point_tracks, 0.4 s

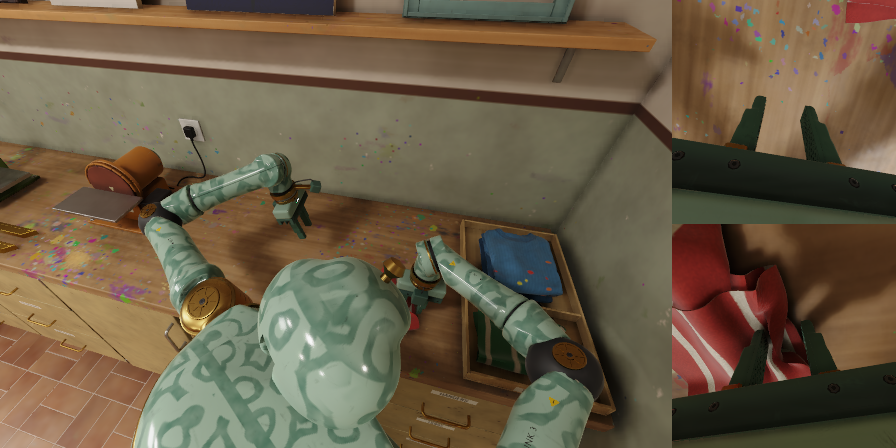R 196 217 822, -8 71 70, 97 22 -11, 37. L -90 13 888, 31 69 66, -26 72 -64, 39. Base. Camera 738, -1 -73 -68
0: (421.9, 278.7, 0.738)
1: (398.9, 302.8, 0.825)
2: (420.3, 308.0, 0.819)
10: (286.2, 196.0, 0.809)
11: (300.1, 235.2, 0.869)
12: (306.8, 220.1, 0.907)
base: (0.000, 0.000, 0.000)

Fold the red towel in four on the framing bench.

0: (424.2, 279.7, 0.740)
1: (401.1, 303.8, 0.826)
2: (420.9, 308.9, 0.821)
10: (286.2, 196.1, 0.810)
11: (300.1, 235.2, 0.869)
12: (306.8, 220.2, 0.907)
